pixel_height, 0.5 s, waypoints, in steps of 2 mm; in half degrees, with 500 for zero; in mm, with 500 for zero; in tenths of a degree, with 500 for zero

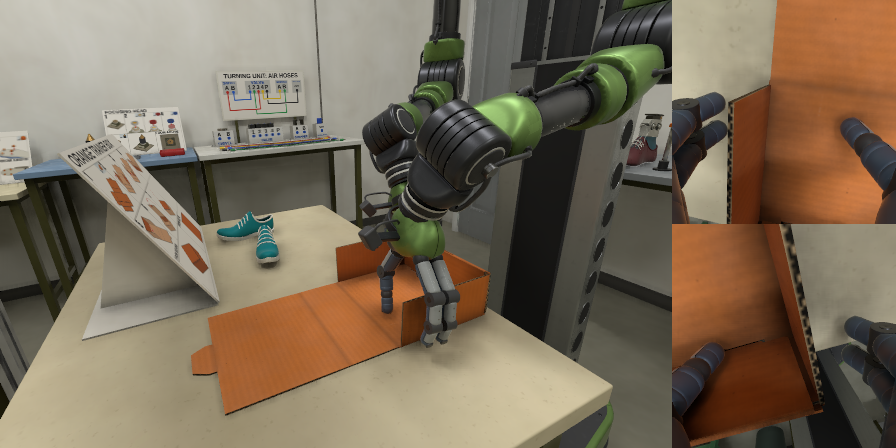R 124 281 587, 5 99 13, -28 -11 95, 89, tips 0 -54 145, 12 52 147, -12 51 147. L 87 278 389, -8 97 -21, -44 16 88, 86, tips 0 52 146, 12 -51 147, -12 -51 147. Base. Camera 1086, -2 34 94, 100 5 0

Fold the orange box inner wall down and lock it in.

R406258398503498500484t500510501i500500500m500500500 L411296420495499497507t500507500i500500500m500500500 B500500500
